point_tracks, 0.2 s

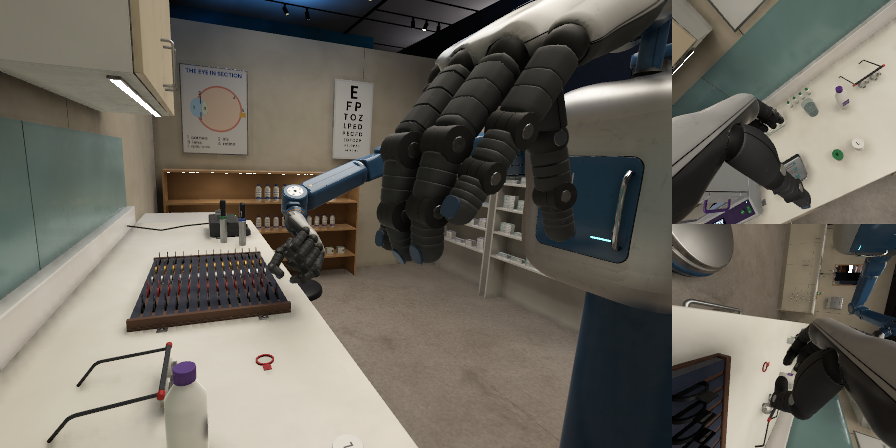R -131 140 890, -47 71 -52, 83 15 -54, 12, tips 24 43 155, 25 90 157, 9 62 105, -14 57 94, -30 55 84. L 120 1 284, -3 98 18, 94 -3 35, 136, tips 21 16 175, 30 -149 177, 6 -149 178, -18 -150 173, -40 -147 146. Camera 421, 4 -98 -19
0: (307.3, 243.6, 0.953)
1: (278.1, 277.4, 0.899)
2: (287.7, 280.5, 0.882)
3: (0.024, 0.043, 0.155)
4: (0.025, 0.090, 0.157)
5: (0.009, 0.062, 0.105)
6: (-0.014, 0.057, 0.094)
7: (-0.030, 0.055, 0.084)
10: (503.7, 64.1, 0.262)
11: (555.6, 220.8, 0.311)
12: (400.5, 227.7, 0.256)
13: (0.021, 0.016, 0.175)
14: (0.030, -0.149, 0.177)
15: (0.006, -0.149, 0.178)
16: (-0.018, -0.150, 0.173)
17: (-0.040, -0.147, 0.146)

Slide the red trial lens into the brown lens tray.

0: (297.5, 240.3, 0.907)
1: (274.2, 282.1, 0.860)
2: (285.6, 284.6, 0.847)
3: (0.024, 0.042, 0.155)
5: (0.009, 0.062, 0.106)
6: (-0.014, 0.057, 0.093)
10: (503.5, 64.3, 0.261)
11: (555.1, 221.1, 0.311)
12: (399.9, 228.1, 0.256)
